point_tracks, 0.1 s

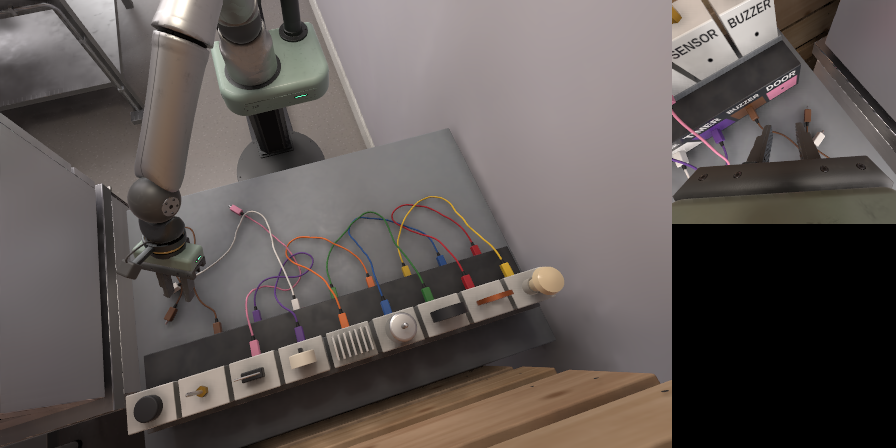R -315 137 686, -10 79 60, -98 -19 8, 32. Camera 804, 0 -37 -93
0: (166.6, 246.3, 0.614)
1: (190.5, 294.0, 0.684)
2: (165.9, 288.7, 0.688)

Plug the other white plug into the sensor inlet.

0: (164.3, 241.9, 0.628)
1: (183.1, 289.4, 0.698)
2: (160.7, 280.6, 0.705)
